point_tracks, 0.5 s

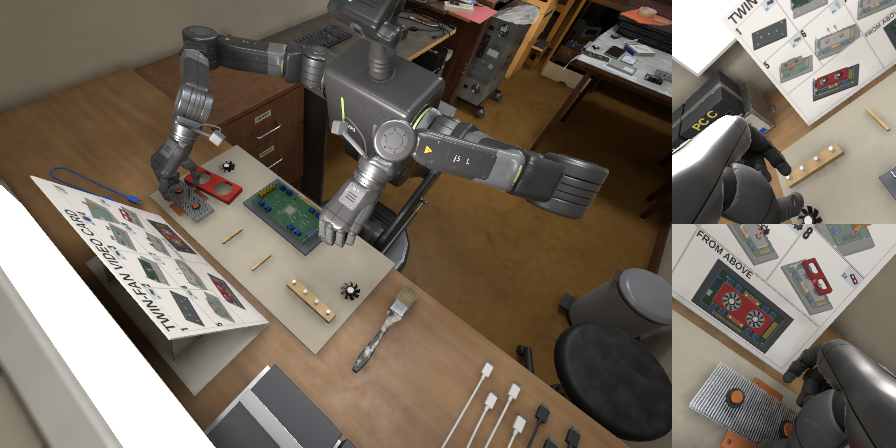R -396 -90 848, -9 58 81, -65 58 -49, 43, tips 15 7 124, 15 86 125, 6 44 75, -10 40 66, -21 39 60. L -1 22 663, -9 58 81, 66 -57 48, 10, tips 15 -29 125, 15 -64 125, 7 -43 74, -10 -41 66, -22 -40 59. Base. Camera 1531, 9 -58 -81
0: (166.2, 153.0, 0.752)
1: (191.8, 181.9, 0.864)
2: (170.4, 194.7, 0.833)
3: (0.015, 0.007, 0.124)
4: (0.015, 0.086, 0.125)
5: (0.006, 0.044, 0.075)
6: (-0.010, 0.040, 0.066)
7: (-0.021, 0.039, 0.060)
10: (340.5, 195.1, 0.565)
11: (339.2, 229.5, 0.670)
12: (329.5, 238.1, 0.656)
13: (0.015, -0.029, 0.125)
14: (0.015, -0.064, 0.125)
15: (0.007, -0.043, 0.074)
16: (-0.010, -0.041, 0.066)
17: (-0.022, -0.040, 0.059)
base: (0.000, 0.000, 0.000)

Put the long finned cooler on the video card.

0: (168.6, 157.0, 0.763)
1: (193.6, 185.0, 0.875)
2: (172.5, 197.7, 0.844)
5: (0.006, 0.043, 0.074)
10: (339.4, 190.7, 0.557)
11: (337.4, 228.2, 0.658)
12: (330.4, 233.9, 0.648)
13: (0.015, -0.041, 0.122)
14: (0.016, -0.054, 0.122)
15: (0.007, -0.043, 0.073)
16: (-0.010, -0.041, 0.065)
17: (-0.021, -0.040, 0.059)
